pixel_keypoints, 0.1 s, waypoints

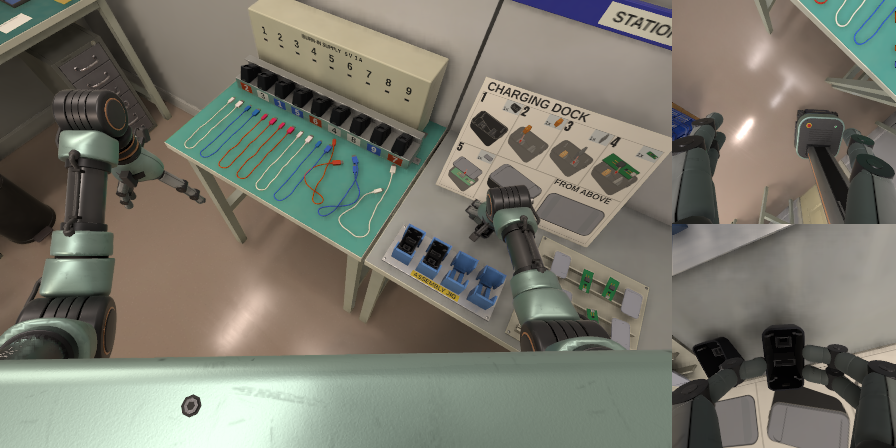R 415 3 898, 27 20 94, -68 -66 33, 34, tips 0 -26 130, 12 26 131, -12 26 131. L -367 -54 705, 0 48 88, 100 -1 1, 126, tips 0 75 145, 12 -74 147, -12 -74 147. Base. Camera 1645, 0 -47 -88

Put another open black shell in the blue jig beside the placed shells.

R660484473658506479646492474t500502499i500498499m500498499 L297407499 B500500500
